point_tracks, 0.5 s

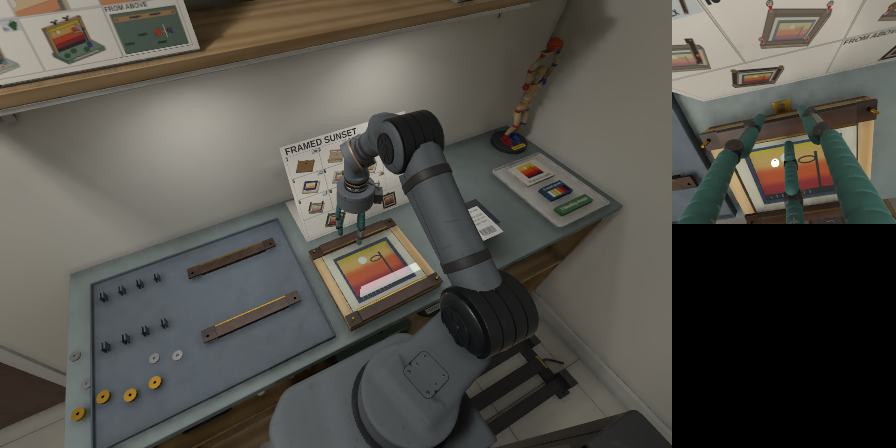R 52 25 983, 0 64 77, 54 -65 54, 60. Base. Head -26 50. Camera 821, 0 -64 -77
0: (353.7, 204.3, 0.891)
1: (345.1, 239.9, 0.962)
2: (358.5, 222.6, 1.005)
base: (0.000, 0.000, 0.000)
head: (-0.447, 0.879)

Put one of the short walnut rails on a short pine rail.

0: (335.7, 207.8, 0.831)
1: (336.0, 246.9, 0.899)
2: (335.6, 225.6, 0.948)
head: (-0.445, 0.879)
